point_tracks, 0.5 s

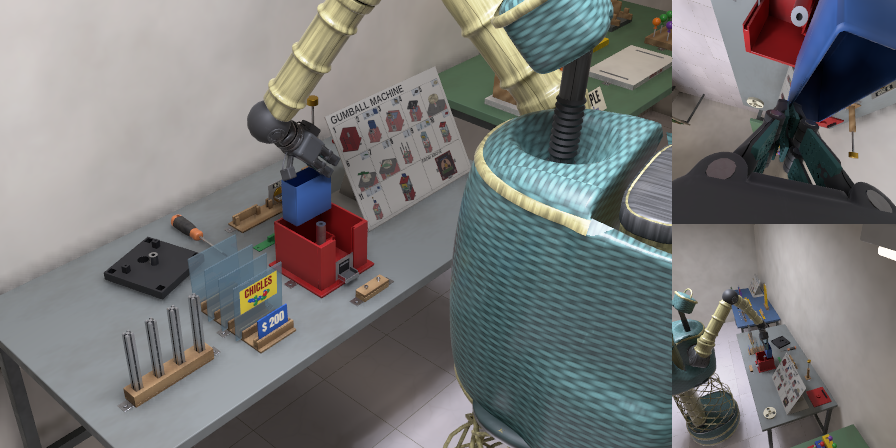R -18 -132 1905, 50 31 81, -71 -38 59, 2. Base. Camera 1191, 0 -83 -55
0: (297.6, 142.2, 1.808)
1: (330.2, 164.8, 1.899)
2: (323.1, 161.4, 1.912)
base: (0.000, 0.000, 0.000)

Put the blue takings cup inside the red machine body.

0: (298.6, 167.4, 1.847)
1: (330.2, 188.1, 1.938)
2: (323.7, 184.8, 1.950)
